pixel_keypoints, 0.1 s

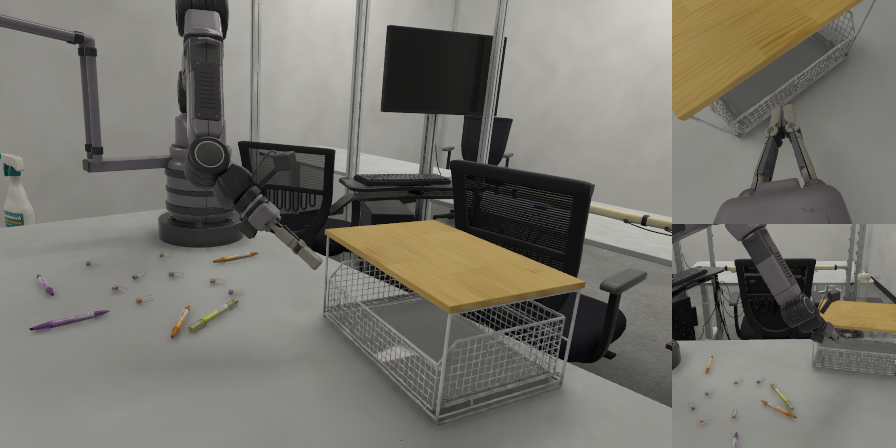R -36 49 731, 73 68 6, -3 12 -99, 0. Camera 1128, 6 -96 -26

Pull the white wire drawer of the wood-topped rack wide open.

R431485487495563503496567497
